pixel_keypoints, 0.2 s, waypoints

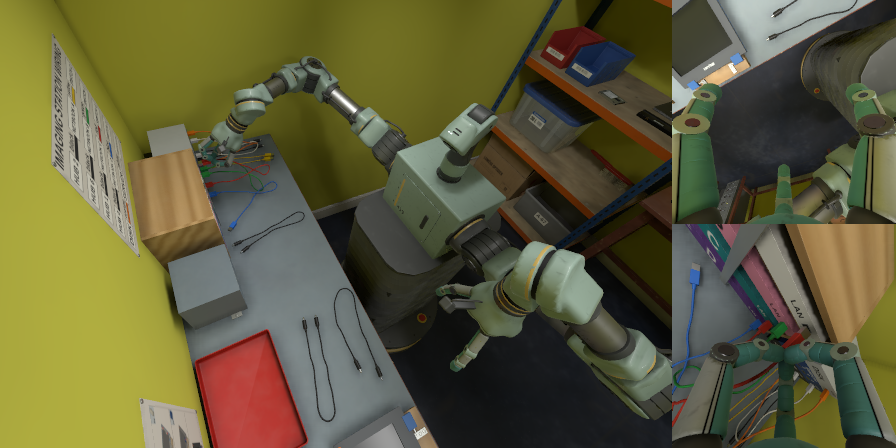R -397 -201 976, -65 58 49, -67 -74 -2, 1, tips 0 -8 133, 7 4 130, -6 7 134. L 262 202 605, -9 56 82, -50 -74 45, 142, tips 0 82 147, 71 -41 147, -71 -41 147. Base. Camera 1714, 9 -56 -82

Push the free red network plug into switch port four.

R397364503380405503377402503t500506496i498499498m508492493 L663620499604600500661709501 B500500500
